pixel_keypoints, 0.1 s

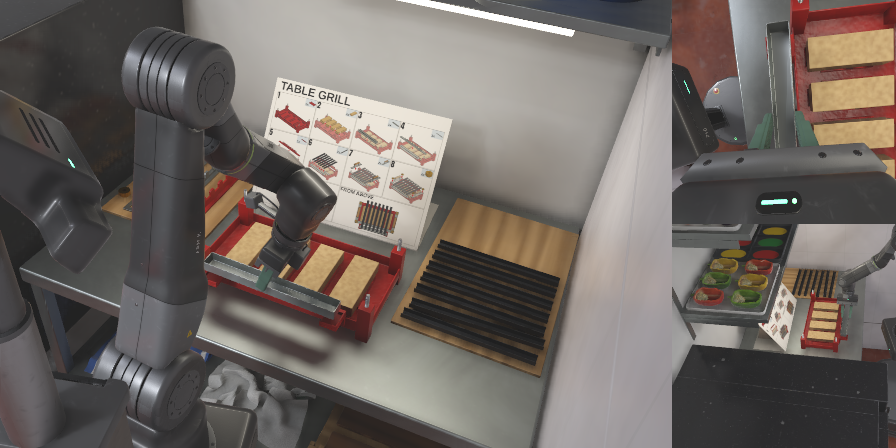R -128 100 1258, -37 63 68, 41 -55 73, 31. Base. Camera 982, 6 -78 -62

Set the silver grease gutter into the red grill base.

R452523502429586511434576493 B500500500
